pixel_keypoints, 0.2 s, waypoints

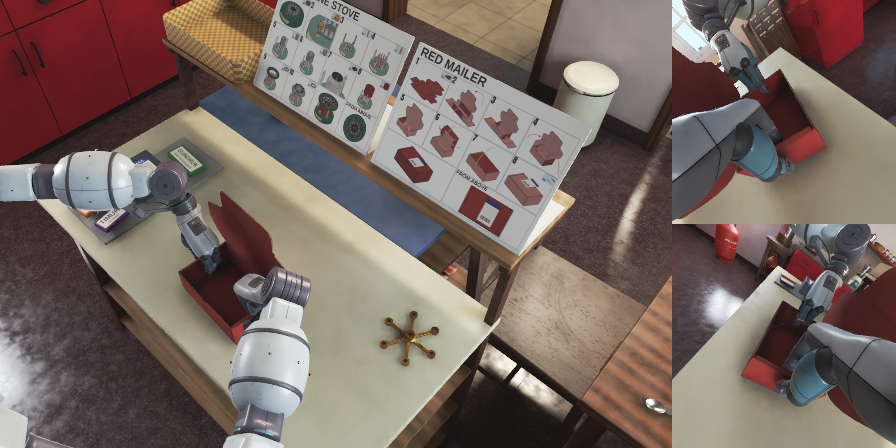R -192 220 1447, 0 64 77, -63 -60 50, 0, tips 22 47 152, 25 70 153, 9 56 79. L -337 108 1566, 0 62 79, -71 -55 43, 0, tips 21 -43 153, 25 -68 151, 9 -57 76. Base. Camera 1302, 0 -65 -76

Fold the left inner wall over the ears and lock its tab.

R415593502423639501418631501t507525489i505474488m500500500 L363525514368564511373571511t502481494i500499500m500501503 B500500500
